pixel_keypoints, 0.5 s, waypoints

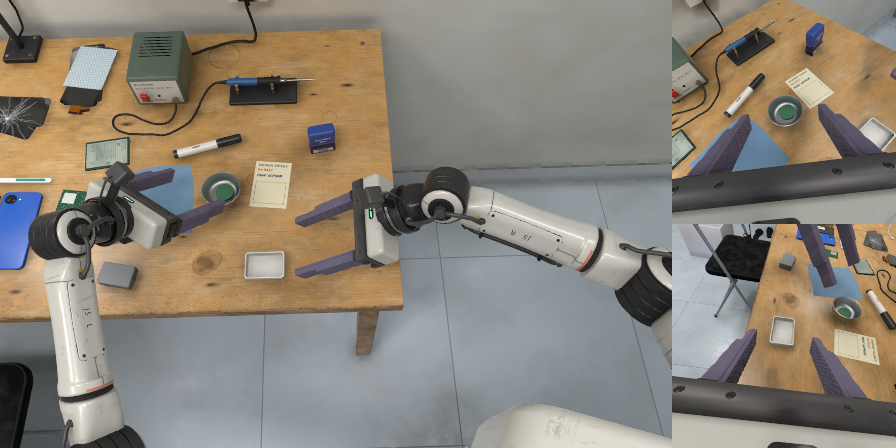R -51 36 885, -77 29 57, -3 -91 42, 80. L -245 -55 921, 41 -27 87, 84 49 -24, 100. Camera 907, -1 -43 -90

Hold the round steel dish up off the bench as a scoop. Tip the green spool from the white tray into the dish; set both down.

R532494489472571489472486490 L299476485379476486324426487
